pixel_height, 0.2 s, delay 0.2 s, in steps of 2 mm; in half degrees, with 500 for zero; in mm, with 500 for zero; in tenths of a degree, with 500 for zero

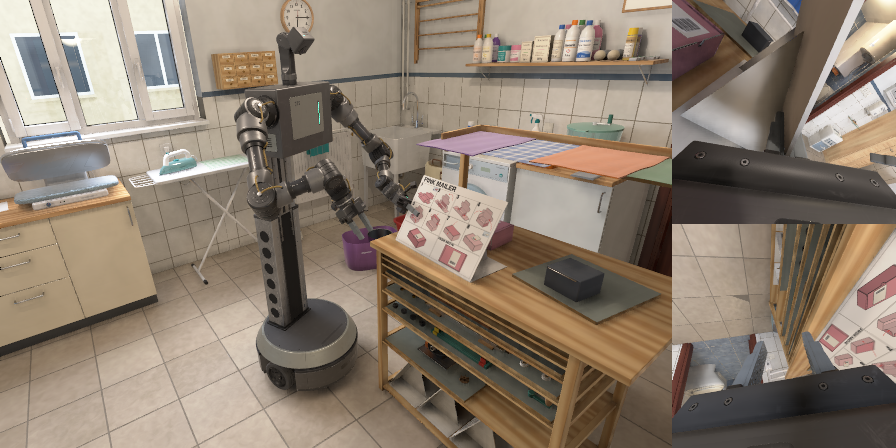R 73 604 1312, 50 84 -21, 59 -16 79, 50. L 306 633 1531, 39 19 -90, -75 -50 -43, 3. Base. Camera 1609, -2 40 92, 100 6 0

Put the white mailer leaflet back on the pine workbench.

R364231503 L417213487500500501542 B500500500
